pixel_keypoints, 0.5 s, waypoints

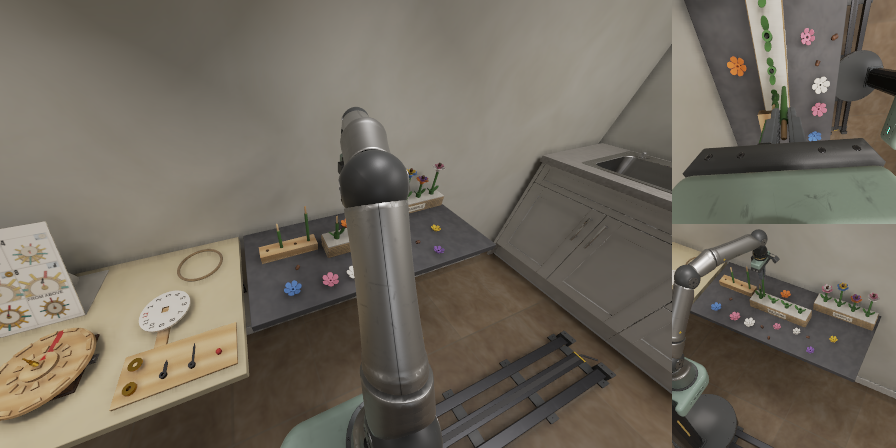R 52 -102 749, 0 78 63, 35 59 -72, 11. Base. Camera 665, 0 -78 -63

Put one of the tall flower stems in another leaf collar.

R523406570520452558522456570 B500500500
